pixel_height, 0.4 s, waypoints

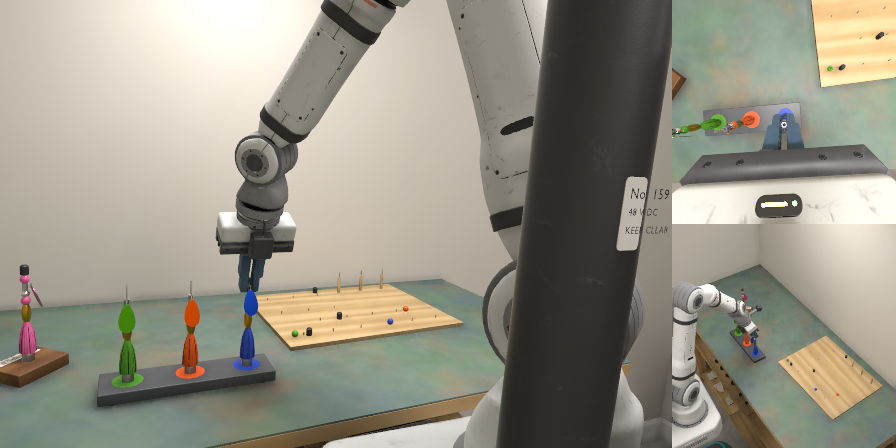R -129 217 737, -15 93 34, 92 0 40, 7. Base. Camera 376, 1 15 99, 100 -6 0

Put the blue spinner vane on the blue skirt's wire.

R248286152500500500493 B500500500
